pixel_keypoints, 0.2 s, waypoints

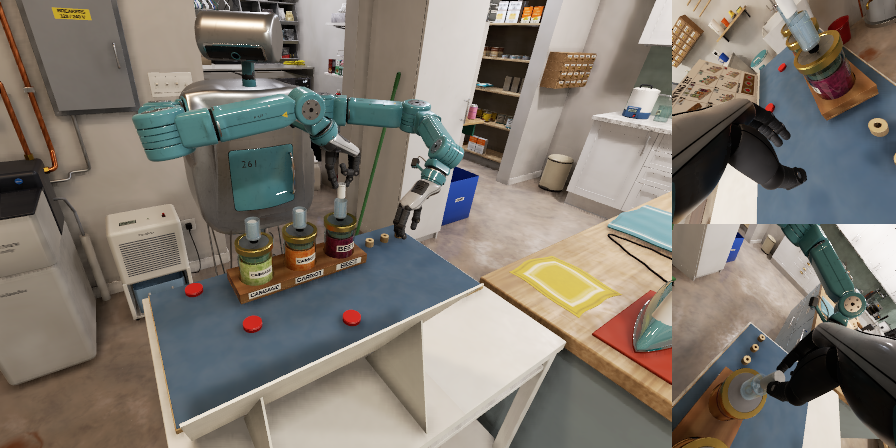R 14 -104 870, -4 87 49, 88 -20 43, 7, tips 15 31 124, 15 62 125, 7 44 71. L 192 14 928, -5 87 48, 69 -32 65, 46, tips 15 -16 125, 21 -77 125, 4 -77 125. Base. Camera 1480, 4 -87 -49

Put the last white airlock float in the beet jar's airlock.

R507366501501437503508436499t500502499i500498499m500500500 L577445500577499502562513497t500500500i500500500m500500500
